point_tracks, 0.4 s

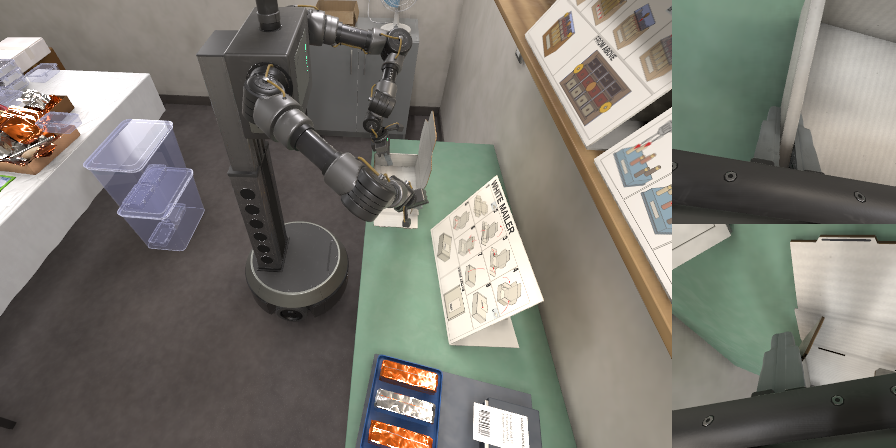R 302 -66 1287, 51 15 85, -84 28 46, 0. L 227 -265 1487, 40 63 66, -11 75 -65, 9. Base. Camera 978, -2 -66 -75
0: (406.7, 198.0, 1.185)
1: (420.4, 204.1, 1.282)
2: (415.2, 205.8, 1.292)
10: (379.8, 137.6, 1.408)
11: (388.9, 162.3, 1.478)
12: (388.9, 158.0, 1.497)
base: (0.000, 0.000, 0.000)

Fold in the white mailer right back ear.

0: (392.3, 182.3, 1.231)
1: (409.8, 192.7, 1.317)
2: (404.9, 194.7, 1.327)
10: (379.9, 138.3, 1.411)
11: (388.7, 162.9, 1.482)
12: (388.8, 159.0, 1.499)
